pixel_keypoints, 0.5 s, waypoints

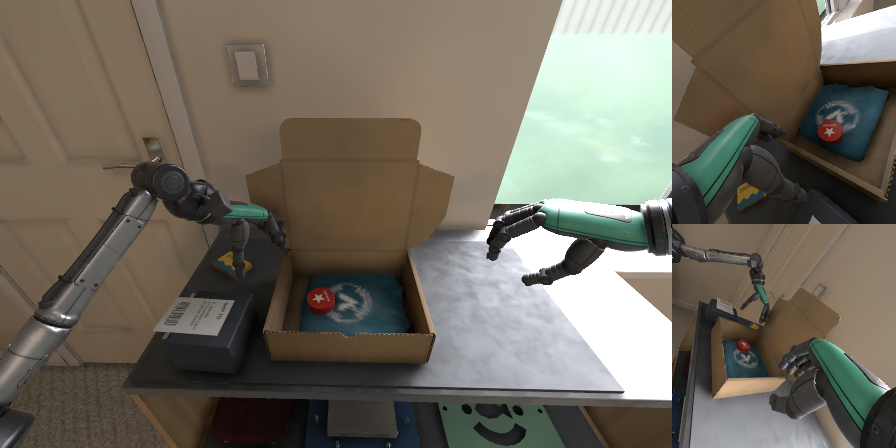R 250 56 404, -34 63 70, -73 -65 23, 40, tips 15 19 124, 21 74 126, 4 74 125, -13 75 122, -28 77 109. L -140 62 550, 13 86 50, -60 47 -65, 90, tips 15 6 125, 21 -96 127, 4 -100 126, -13 -101 122, -28 -100 104. Base. Camera 1301, -1 -83 -55

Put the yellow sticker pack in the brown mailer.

R758473500696582499656535501t500500500i500500500m500500500r500500500l500500500 L367455606359551606406511603t500500500i500495499m500500500r500500500l500500500 B500500500
